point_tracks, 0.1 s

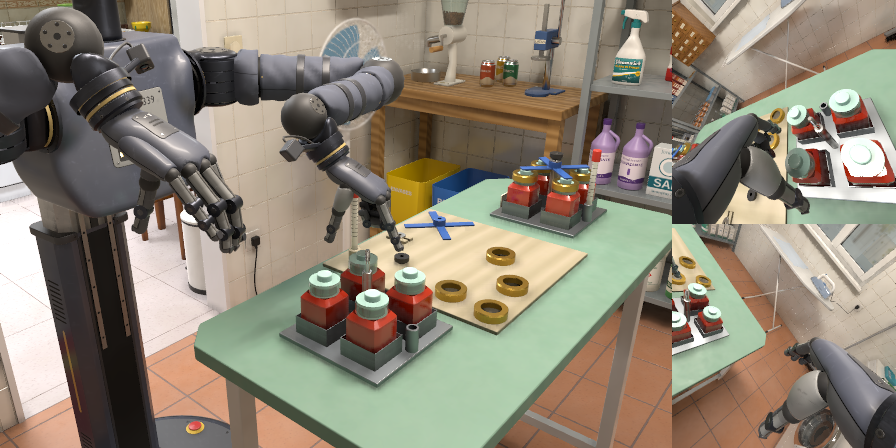R -164 5 681, 1 92 39, 96 9 -26, 96, tips 15 -12 123, 21 106 124, 4 106 125, -13 107 122, -28 104 102. L 46 27 1013, 1 92 39, -95 -11 30, 71, tips 15 12 123, 16 -106 124, 6 -44 74, -9 -40 66, -21 -39 60. Base. Camera 557, -1 -92 -39
0: (173.5, 120.1, 0.635)
1: (139.6, 222.7, 0.696)
2: (234.5, 232.9, 0.666)
3: (0.015, -0.012, 0.123)
4: (0.021, 0.106, 0.124)
5: (0.004, 0.106, 0.125)
6: (-0.013, 0.107, 0.122)
7: (-0.028, 0.104, 0.102)
10: (363.5, 169.2, 0.966)
11: (336.4, 236.0, 1.026)
12: (390.2, 242.8, 0.999)
13: (0.015, 0.012, 0.123)
14: (0.016, -0.106, 0.124)
15: (0.006, -0.044, 0.074)
16: (-0.009, -0.040, 0.066)
17: (-0.021, -0.039, 0.060)
base: (0.000, 0.000, 0.000)

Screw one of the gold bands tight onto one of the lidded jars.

0: (173.5, 120.1, 0.635)
1: (139.6, 222.7, 0.696)
2: (234.5, 233.0, 0.666)
10: (366.9, 167.4, 0.966)
11: (341.8, 234.6, 1.025)
12: (391.3, 240.8, 1.001)
13: (0.015, 0.004, 0.124)
14: (0.016, -0.098, 0.125)
16: (-0.010, -0.040, 0.066)
base: (0.000, 0.000, 0.001)
